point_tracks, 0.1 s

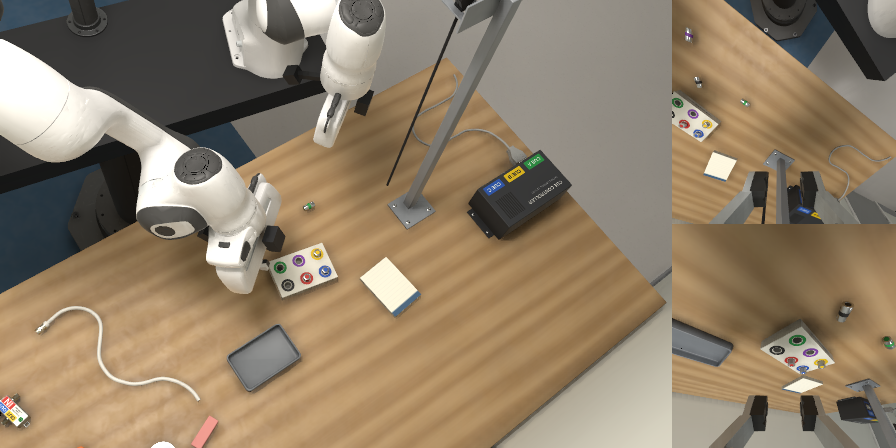R -128 55 1238, 29 51 81, 25 -86 45, 27. L 3 -206 1248, -12 38 92, 33 -86 40, 27. Camera 1262, 13 -43 -90
0: (239.1, 219.5, 1.141)
1: (261.7, 264.2, 1.228)
2: (269.2, 241.8, 1.249)
10: (345.7, 74.1, 1.138)
11: (340.9, 101.8, 1.257)
12: (332.6, 121.8, 1.239)

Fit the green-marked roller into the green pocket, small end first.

0: (212.3, 225.0, 1.111)
1: (236.3, 270.4, 1.199)
2: (244.4, 247.3, 1.220)
10: (345.4, 73.9, 1.138)
11: (345.4, 104.3, 1.256)
12: (328.0, 118.9, 1.240)
